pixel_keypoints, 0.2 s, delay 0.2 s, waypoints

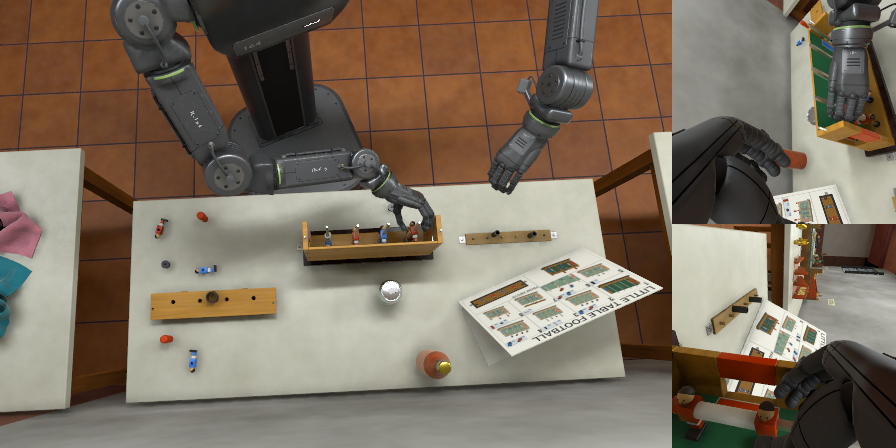R 183 2 1173, 18 87 45, 98 -15 -11, 34, tips 13 16 105, 18 62 105, 3 63 105, -10 63 103, -23 64 92. L 345 -103 1000, 21 46 86, 79 -60 12, 50, tips 12 -8 104, 17 -71 105, 4 -71 105, -10 -71 102, -23 -73 92. Base. Camera 1946, 0 -21 -98

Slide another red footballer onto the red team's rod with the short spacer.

R570435503563507503588501503t500500500m500500500r500500500l500500500 L675368500684406500656439500t500500500i500500500m500500500r500500500l500501500 B500500500
